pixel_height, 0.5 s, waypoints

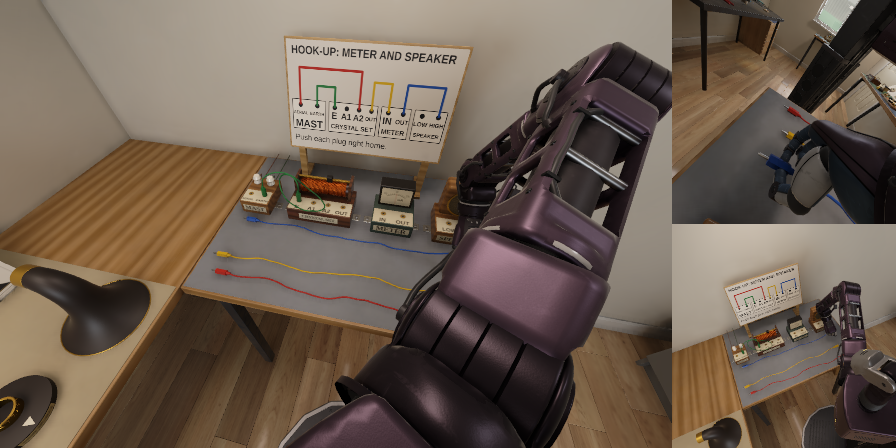R 314 522 346, 18 98 4, -27 9 -96, 3, tips 15 27 91, 16 47 91, 6 38 53, -8 35 48, -18 34 44. Base. Head -46 49. Camera 558, 0 75 66, 100 0 0

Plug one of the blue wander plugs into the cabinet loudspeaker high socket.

R476245075530524539497t501507497i500496498m500500500r500501499l500501499 B500500500
